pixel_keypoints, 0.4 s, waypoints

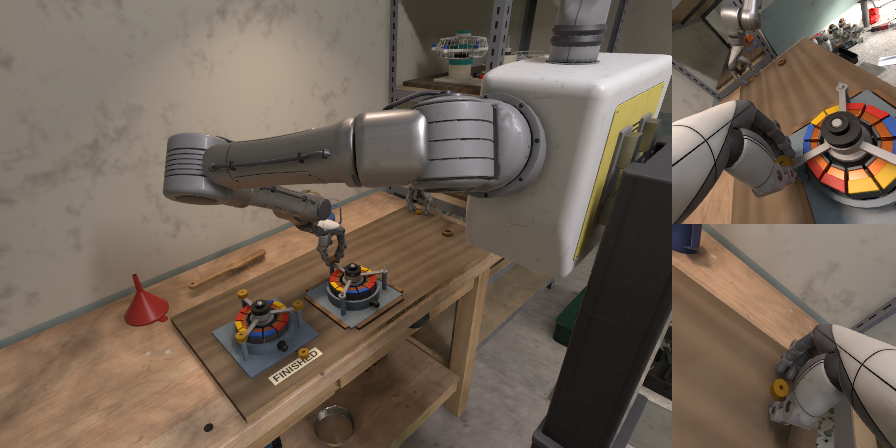R 312 -53 1498, 4 88 47, -67 -32 67, 38, tips 14 23 134, 26 78 135, 7 78 136, -11 43 71. L -10 99 1109, 5 88 47, -70 36 -61, 12, tips 16 -36 133, 25 -61 133, 8 -69 135, -11 -45 61. Base. Camera 709, -4 -88 -47

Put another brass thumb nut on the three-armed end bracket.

R583433501t500500500m500500500r500500500 L492492503492552507498548499t504466484i498510496m498519491r500499499 B500500500
